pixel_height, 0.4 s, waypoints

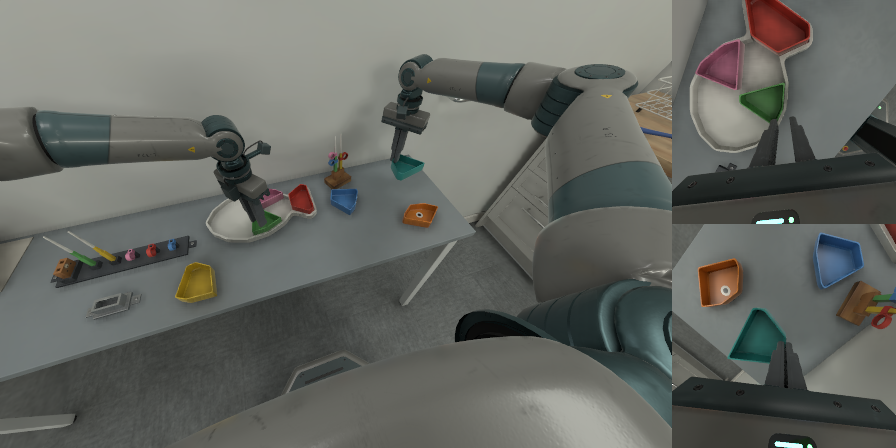R 207 481 662, 0 100 0, -83 0 56, 2. L -227 510 407, 0 100 0, 84 0 -54, 22. Base. Camera 604, 0 79 61, 100 0 0

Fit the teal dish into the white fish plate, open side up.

R377160131499560500498 L228239101499442500500 B500500500
